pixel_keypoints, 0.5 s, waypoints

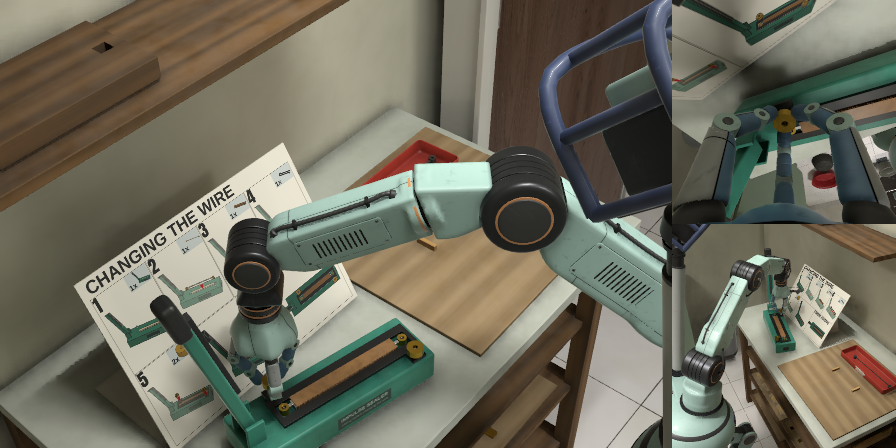R -97 228 1422, 4 74 67, 97 13 -20, 21, tips 0 -17 146, 16 9 146, -17 10 146. Base. Camera 1214, -4 -74 -67

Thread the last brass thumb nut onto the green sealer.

R426656507425735505441739507t500514494i485490491m517490491 B500500500
